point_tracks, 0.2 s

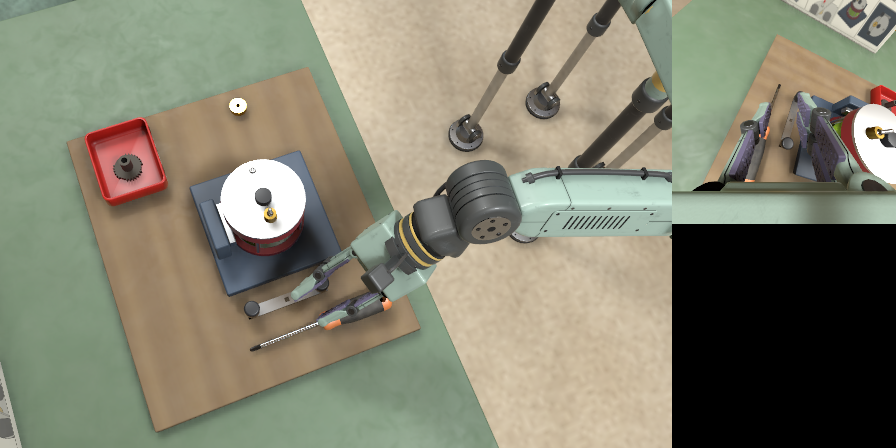R -19 95 877, -72 48 50, -58 -81 -6, 34. Base. Camera 1752, 7 -32 -95
0: (392.8, 254.9, 0.817)
1: (332.3, 316.1, 0.879)
2: (307.0, 281.3, 0.876)
base: (0.000, 0.000, 0.000)

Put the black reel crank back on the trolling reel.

0: (366.3, 249.7, 0.796)
1: (325.0, 309.0, 0.879)
2: (291.3, 283.5, 0.868)
